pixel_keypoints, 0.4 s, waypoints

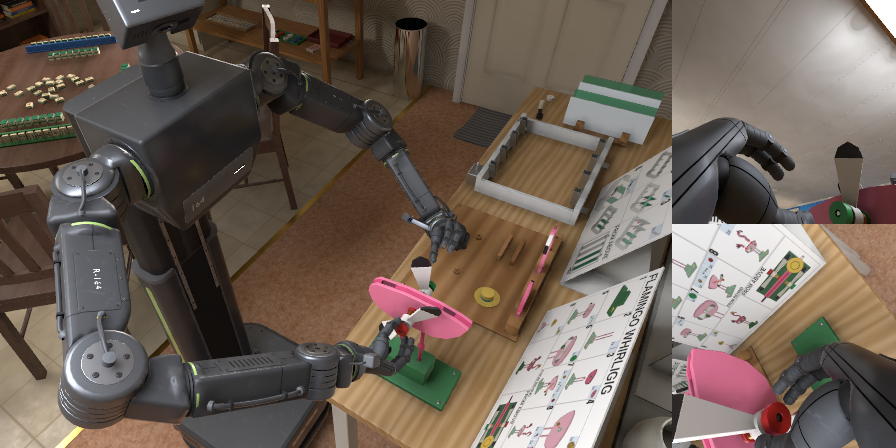R 116 193 887, 56 -60 57, 42 80 43, 35, tips 13 16 105, 20 63 105, 5 63 106, -9 34 54, -18 33 48. L 213 57 1017, -33 67 -67, -39 54 74, 36, tips 13 -15 105, 20 -64 106, 5 -64 106, -8 -34 55, -18 -33 50. Base. Camera 981, -4 -71 -70

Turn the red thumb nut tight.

R529738499551642513576676487t500499500i500500500m500500500r500500502l500500502 L613483500597549498610530502t501500500i500500500m500500500r500500500l500500499 B500500500
